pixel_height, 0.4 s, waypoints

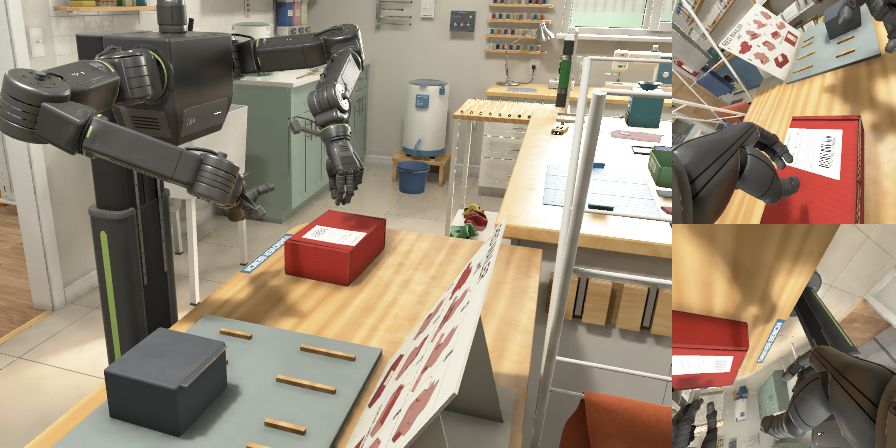R -135 359 1115, 56 2 83, -54 76 35, 33, tips 13 8 105, 13 71 105, 6 37 62, -8 33 55, -18 33 50. L 10 393 1239, -6 99 10, -44 -12 89, 16, tips 13 -26 104, 19 -54 105, 5 -55 105, -9 -34 55, -17 -33 50. Base. Camera 535, 1 34 94, 100 -2 0

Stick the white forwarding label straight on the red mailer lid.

R260198176500500500501t500500500i500500500m500500500l500500500 L348223104499500499504t500503501i500498500m500500501r500500501l499500500 B500500500
